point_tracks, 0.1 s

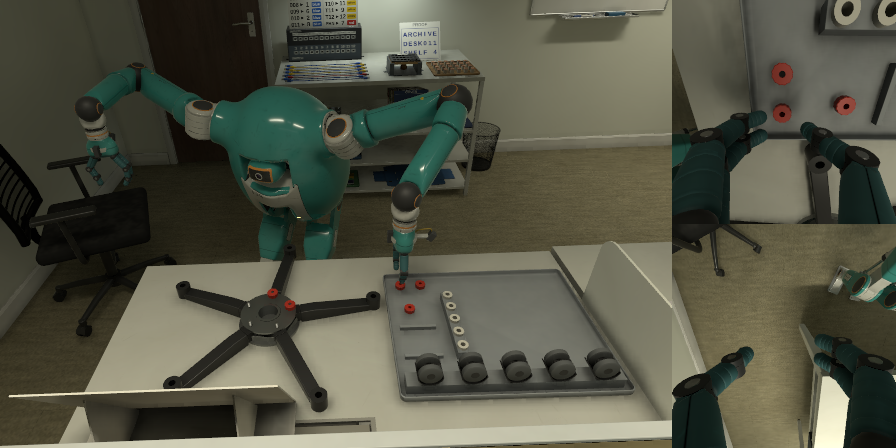R -707 -138 1445, 3 83 56, 100 -5 2, 67, tips 0 -43 145, 12 41 147, -12 42 147. L 176 128 1227, 3 83 56, -3 56 -83, 36, tips 0 27 145, 12 -27 147, -12 -26 147. Base. Camera 872, -3 -82 -56
0: (100.5, 144.5, 1.378)
1: (98.6, 180.0, 1.444)
2: (126.3, 178.8, 1.446)
3: (0.000, -0.043, 0.145)
4: (0.012, 0.041, 0.147)
5: (-0.012, 0.042, 0.147)
10: (402.8, 234.4, 1.160)
11: (401.3, 277.5, 1.204)
12: (399.4, 263.9, 1.251)
13: (0.000, 0.027, 0.145)
14: (0.012, -0.027, 0.147)
15: (-0.012, -0.026, 0.147)
base: (0.000, 0.000, 0.000)

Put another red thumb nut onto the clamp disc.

0: (100.5, 144.4, 1.378)
1: (98.7, 180.0, 1.444)
2: (126.3, 178.8, 1.446)
4: (0.012, 0.042, 0.147)
10: (402.7, 235.6, 1.163)
11: (401.3, 278.6, 1.207)
12: (399.4, 265.0, 1.254)
14: (0.012, -0.026, 0.147)
15: (-0.012, -0.027, 0.147)
